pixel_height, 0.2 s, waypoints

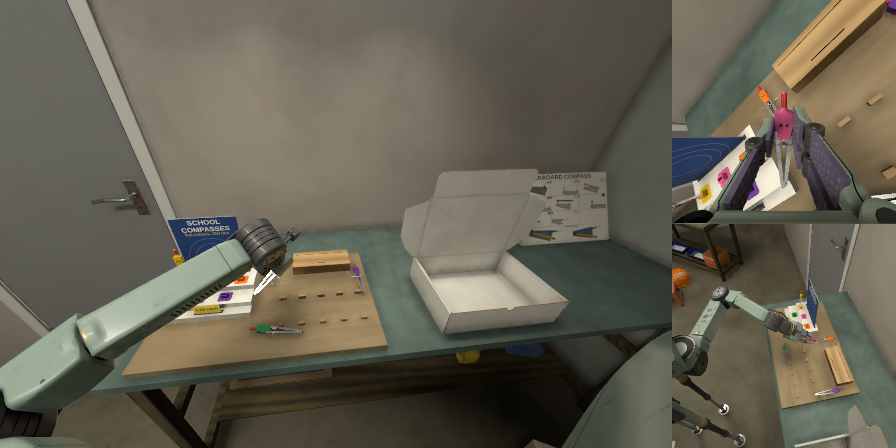R -161 425 492, -10 76 64, 77 47 -43, 19. Base. Camera 569, 0 51 86, 100 0 0

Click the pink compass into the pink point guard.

R258262163521488489481 B500500500
